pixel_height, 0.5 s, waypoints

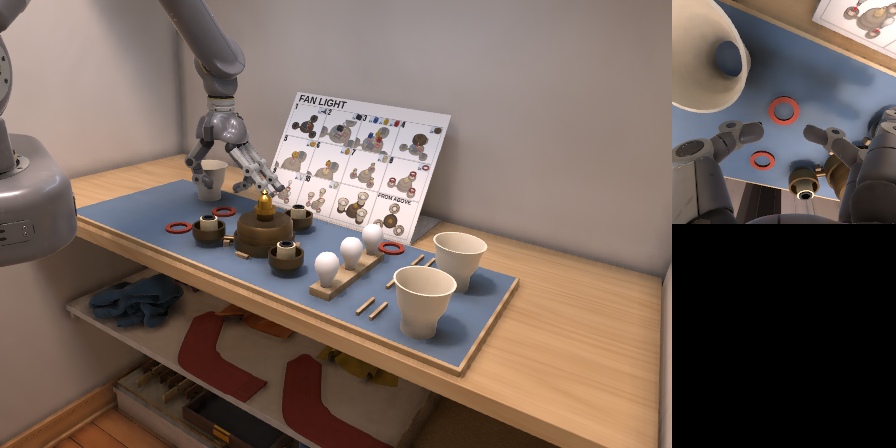R -236 367 1080, 0 100 -2, 96 -1 -27, 48, tips 0 -37 158, 30 125 157, 0 35 161, -30 124 157. Base. Camera 440, 2 38 93, 100 -6 0

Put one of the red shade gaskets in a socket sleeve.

R223211016502500501501t500500500i500499501m500500500r500500500 B500500500
